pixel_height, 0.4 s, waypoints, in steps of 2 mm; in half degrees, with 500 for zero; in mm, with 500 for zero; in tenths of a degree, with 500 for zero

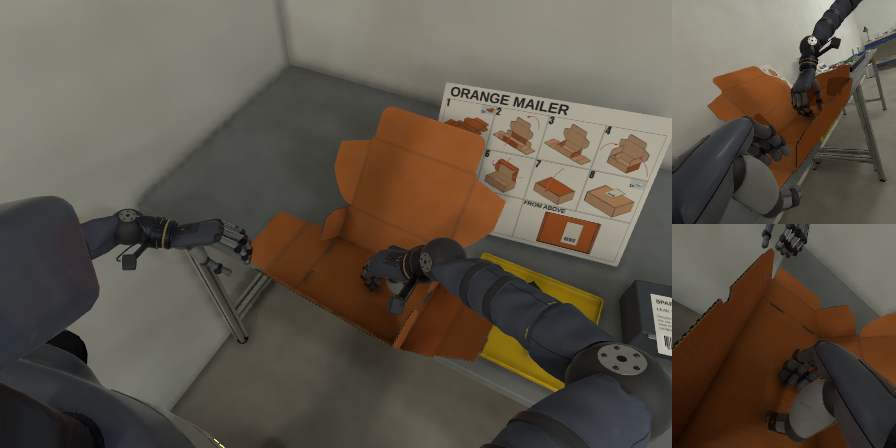R 41 798 463, 1 100 1, -76 0 66, 38, tips 15 20 124, 21 73 125, 4 73 125, -13 74 122, -28 76 110. L -264 763 522, 55 81 -20, -83 51 -21, 38, tips 15 -20 124, 21 -73 125, 4 -74 125, -13 -74 121, -28 -76 109. Base. Camera 1675, -6 78 63, 100 7 0

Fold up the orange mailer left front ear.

R383295432500499501485t500505500i501500500m500499500r500500500l500500500 L227286452529508495499t500500500i500500500m500500500r500500500l500500500 B500500500
